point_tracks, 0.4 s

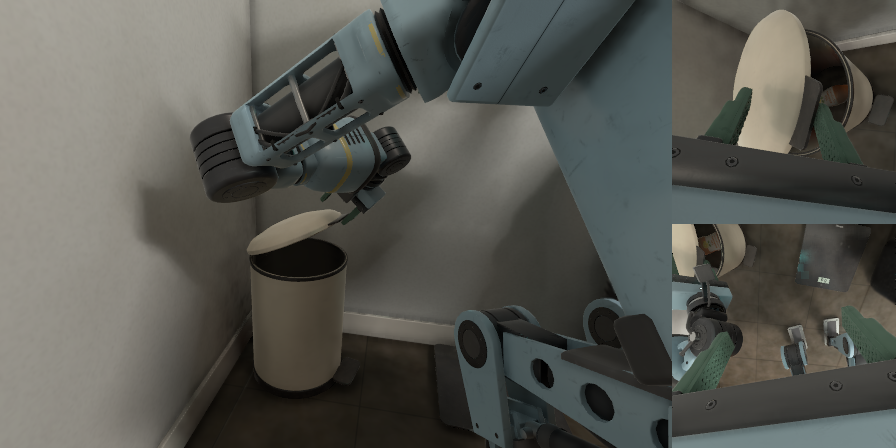R 229 -268 706, -5 94 33, 98 -2 20, 110. L 1 -37 827, -46 48 75, 67 74 -6, 63. Camera 729, 5 -94 -34
0: (460.6, 19.8, 0.666)
1: (419.9, 86.3, 0.693)
2: (479.9, 90.0, 0.719)
10: (362.1, 177.4, 0.737)
11: (347.3, 220.2, 0.824)
12: (323.5, 194.0, 0.829)

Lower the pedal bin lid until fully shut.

0: (460.6, 19.9, 0.666)
1: (419.9, 86.4, 0.693)
2: (479.9, 90.1, 0.719)
10: (367.5, 215.3, 0.757)
11: (353.3, 255.7, 0.845)
12: (324.9, 221.3, 0.849)
